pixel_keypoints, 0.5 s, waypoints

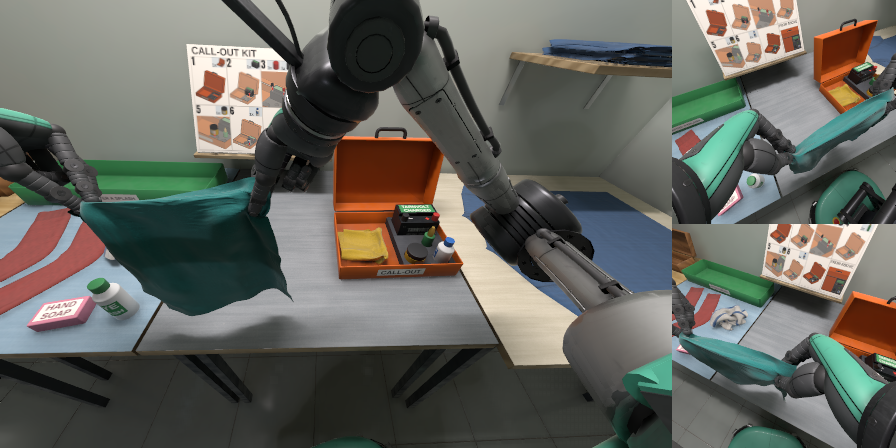R -102 -28 288, -49 78 40, -14 -52 85, 0, tips 14 39 125, 25 48 125, 7 51 126, -11 43 56, -22 42 51. L -310 -31 276, 43 79 45, -6 51 -86, 0, tips 13 -38 125, 24 -47 124, 6 -50 125, -10 -43 56, -22 -42 51. Base. Head -16 33. Camera 1278, 4 -75 -66

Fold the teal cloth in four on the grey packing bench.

R462330502419470499422460499t502517494i498493497m498491495r500500500l500500500 L144311504t504480493i497508497m500508496r500500500l501501501 B500500500 E500500
